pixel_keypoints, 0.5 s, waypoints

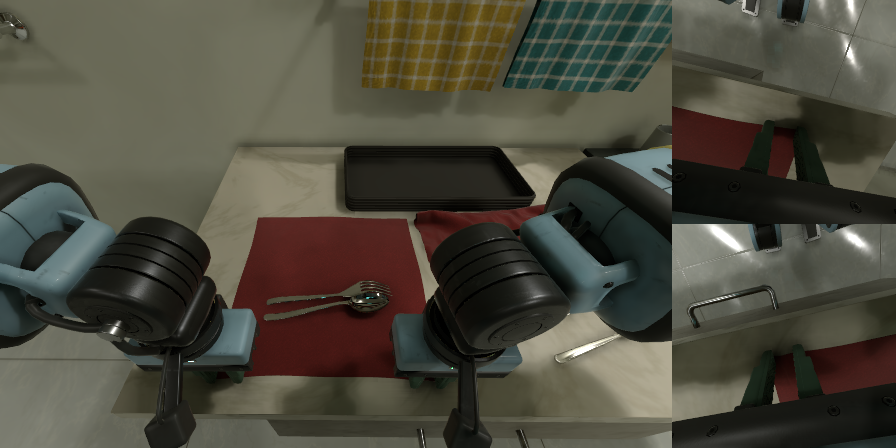R 115 192 360, 0 71 71, -100 -1 1, 22. L -142 188 365, 0 71 71, -100 0 0, 23. Base. Head 0 45. Camera 1203, 0 -71 -71

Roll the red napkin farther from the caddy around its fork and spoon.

R613665508601727504574727504 L361657510378720506405720506 B500500500
